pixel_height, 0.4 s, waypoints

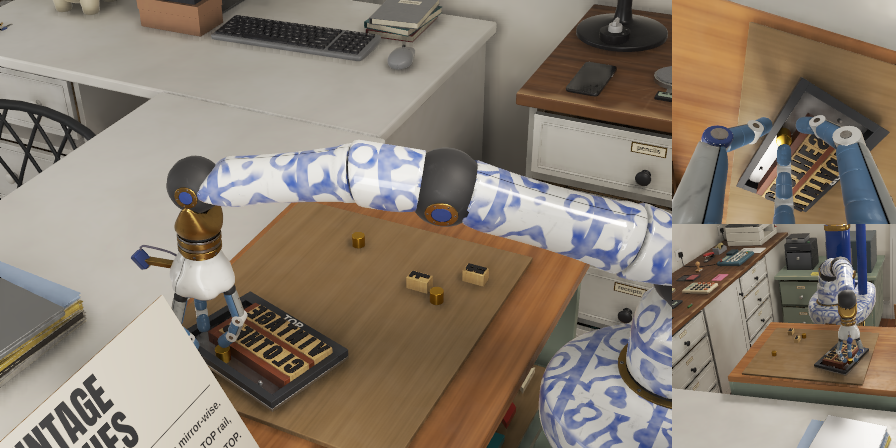R -228 928 1167, -6 100 1, 70 3 71, 33, tips 0 -24 147, 21 12 147, -22 13 148. Base. Camera 988, -2 54 84, 100 5 0

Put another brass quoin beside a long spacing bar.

R209326071500502500499t500501500i500500500m501500499 B500500500
